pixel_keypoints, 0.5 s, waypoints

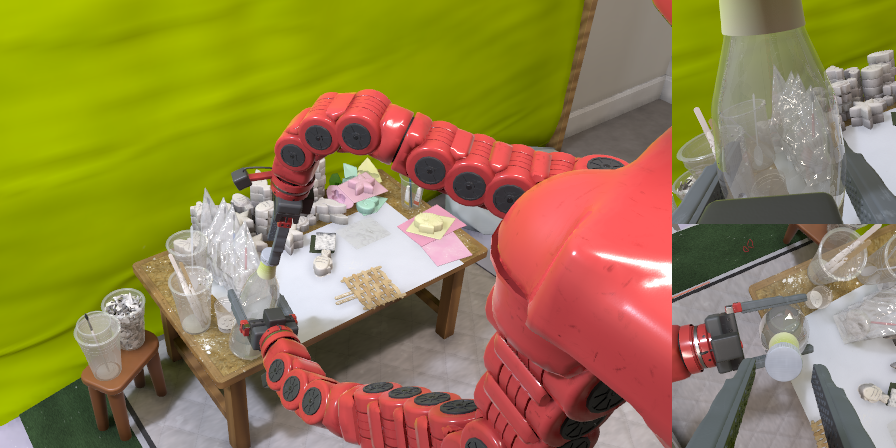R -107 38 1260, -24 70 68, -9 -71 70, 47. L -157 133 1390, -38 -51 77, 91 -7 40, 72. Camera 1099, 2 -79 -61

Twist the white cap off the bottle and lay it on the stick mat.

R450469510437562511436523508 L437660499437598498396605501
